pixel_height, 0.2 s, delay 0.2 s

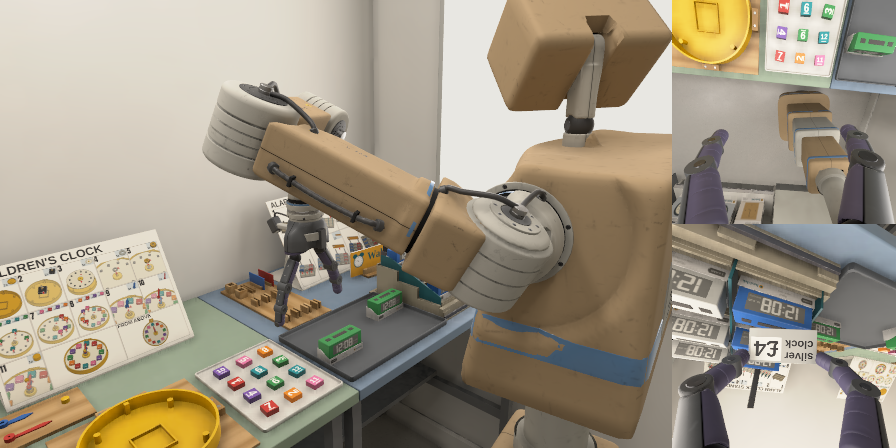R 290 497 1243, -67 59 45, -49 9 -87, 75, tips 0 -48 146, 0 44 147. L -56 363 765, 0 100 0, 62 0 79, 126, tips 0 75 146, 0 -74 147. Base. Camera 636, -1 29 96, 100 3 0

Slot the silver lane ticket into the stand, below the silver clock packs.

R474257136522522524485t500509500i500487499 L309300273500500500500 B500500500
